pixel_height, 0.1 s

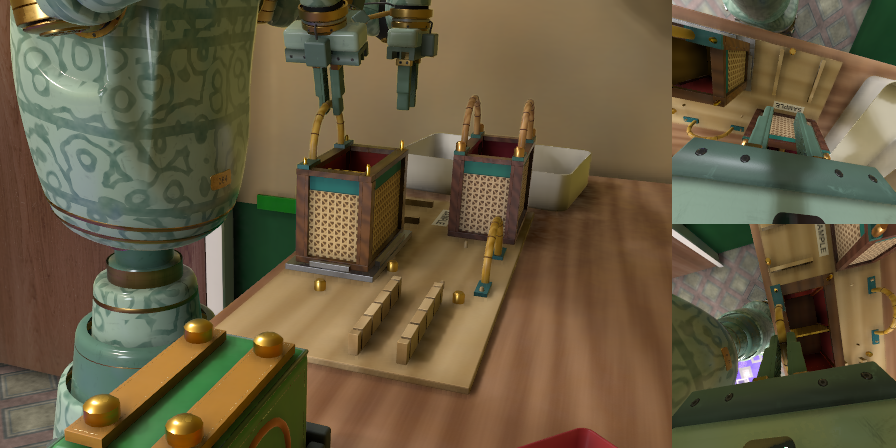R -2 176 1125, 10 96 26, 94 -1 -33, 10. L 125 190 1281, 0 100 0, 34 0 94, 30. Base. Camera 406, 1 31 95, 100 -3 0

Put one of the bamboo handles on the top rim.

R330105228499500499524 L406100216 B500500500
